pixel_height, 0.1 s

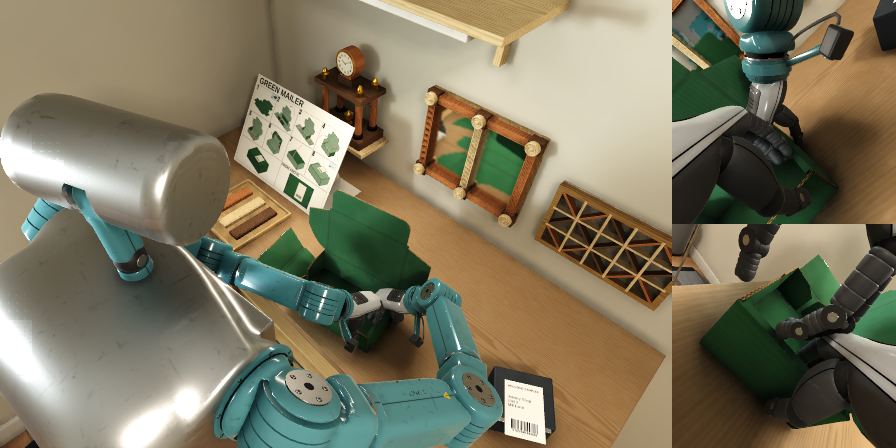R 126 977 606, 4 99 13, -81 -5 59, 11, tips 15 34 125, 21 60 124, 4 59 125. L 67 912 543, 5 100 1, -73 4 -68, 43, tips 15 -18 124, 21 -75 125, 4 -76 126. Base. Camera 1000, 0 73 69, 100 0 0

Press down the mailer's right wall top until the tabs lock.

R385316022500500501497t500502500i500499500m500499500 L362327071498499505507t500501500i500486501m500498499 B500500500
